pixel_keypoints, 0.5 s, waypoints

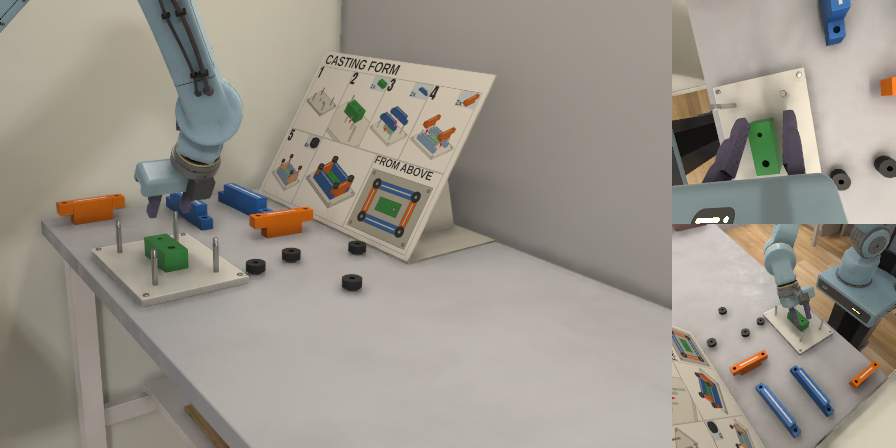R -234 -29 1042, -35 63 69, 82 -15 56, 40. Camera 390, 4 -95 -31

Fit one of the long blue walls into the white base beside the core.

R377371676344436672375431666
